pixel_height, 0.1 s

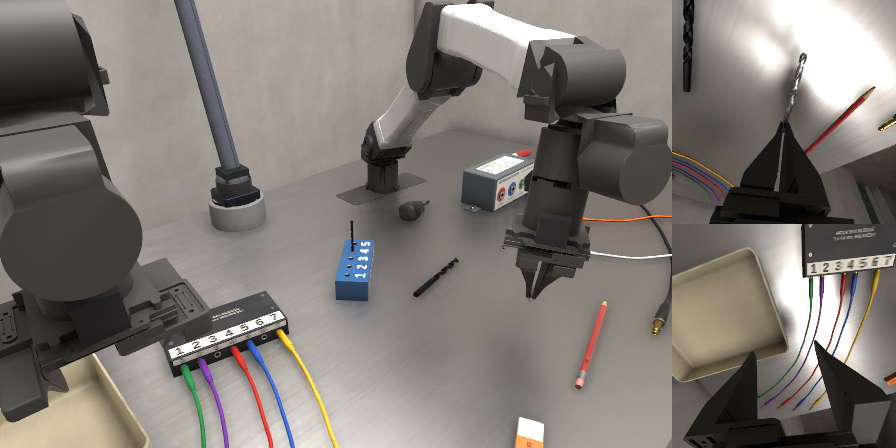R -196 265 308, 2 100 5, 81 -5 58, 75. L 224 337 486, -12 98 -14, 93 6 -37, 5. Camera 380, -2 44 90, 100 4 0

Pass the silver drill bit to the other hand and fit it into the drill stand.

R122349113497493498496 L521279054501488508495
